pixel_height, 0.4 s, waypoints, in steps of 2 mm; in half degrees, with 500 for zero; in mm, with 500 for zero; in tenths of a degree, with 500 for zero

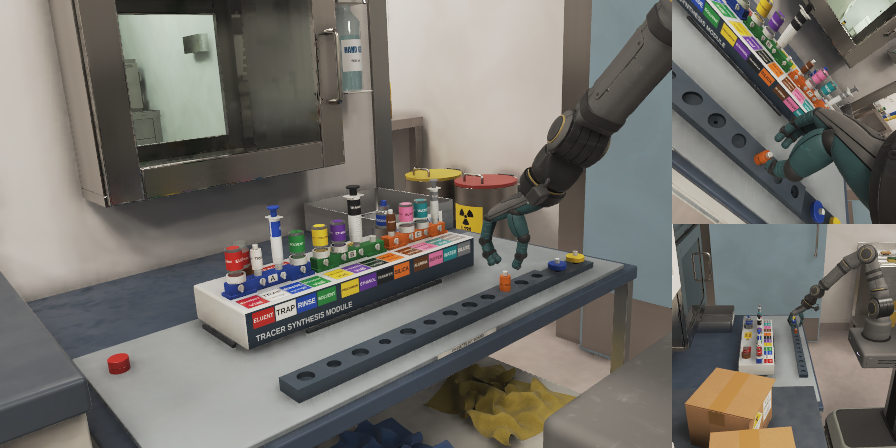R 239 291 859, 0 100 0, -62 0 79, 27, tips 12 20 104, 20 59 105, 6 59 105. Base. Camera 1145, -2 25 97, 100 7 0

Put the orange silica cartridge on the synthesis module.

R505273415500500500501t500500500i500500499m500500500 B500500500
